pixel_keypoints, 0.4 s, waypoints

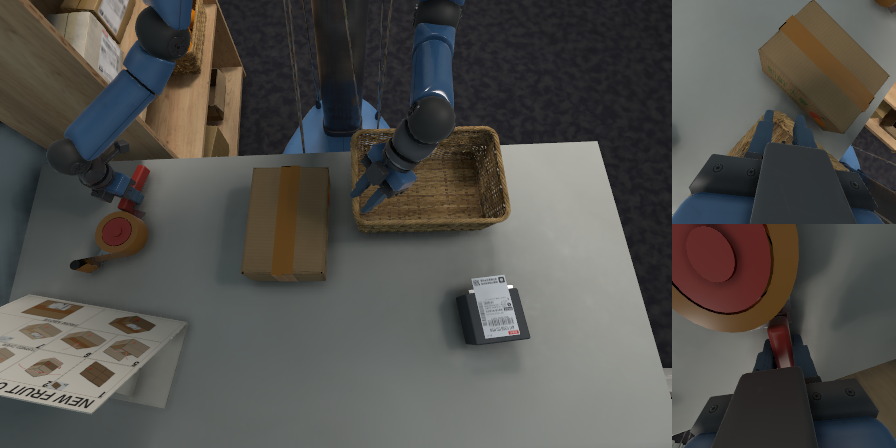R -546 -73 938, 3 29 96, -96 -26 10, 26. L 57 -51 737, -45 54 71, -54 -80 26, 30. Base. Camera 879, -3 -30 -95

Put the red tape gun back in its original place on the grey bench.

R268430500301457502293460497 L558406501519448501533476501 B500500500
